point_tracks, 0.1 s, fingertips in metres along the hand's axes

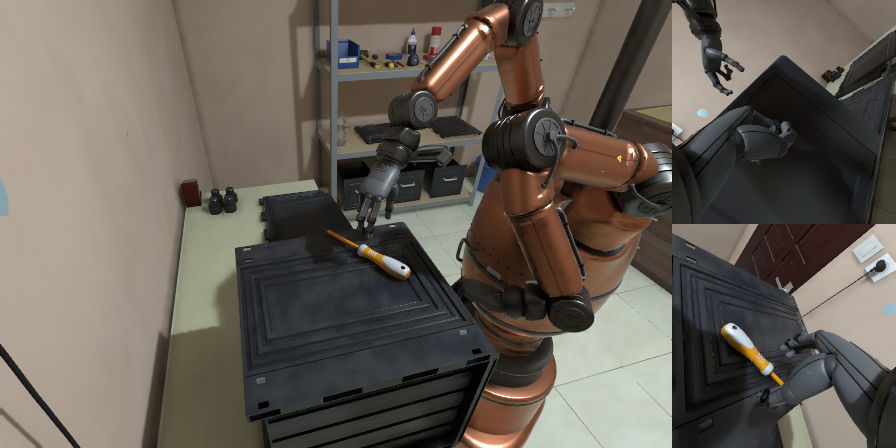R 80 -2 690, -3 83 55, -61 42 -67, 67, tips 13 -1 105, 20 79 106, 5 79 105, -9 34 55. L 238 166 762, -53 53 67, 74 67 6, 0, tips 29 -54 86, 17 -36 53, 5 -33 54, -8 -32 49. Camera 788, 1 -81 -59
0: (383.3, 164.0, 0.624)
1: (388.1, 212.7, 0.720)
2: (364.0, 231.7, 0.661)
3 thumb: (0.013, -0.001, 0.105)
4 index: (0.020, 0.079, 0.106)
5 middle: (0.005, 0.079, 0.105)
6 ring: (-0.009, 0.034, 0.055)
10: (493.9, 277.2, 0.682)
11: (450.8, 304.7, 0.762)
12: (444.0, 298.5, 0.761)
13 thumb: (0.029, -0.054, 0.086)
14 index: (0.017, -0.036, 0.053)
15 middle: (0.005, -0.033, 0.054)
16 ring: (-0.008, -0.032, 0.049)

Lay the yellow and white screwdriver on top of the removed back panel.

0: (384.4, 178.2, 0.592)
1: (383.3, 223.0, 0.694)
2: (359.3, 243.5, 0.641)
3 thumb: (0.013, 0.001, 0.105)
4 index: (0.020, 0.076, 0.106)
5 middle: (0.005, 0.074, 0.105)
10: (493.7, 277.0, 0.682)
11: (450.7, 304.4, 0.763)
12: (443.9, 298.3, 0.762)
13 thumb: (0.029, -0.055, 0.086)
16 ring: (-0.008, -0.032, 0.050)
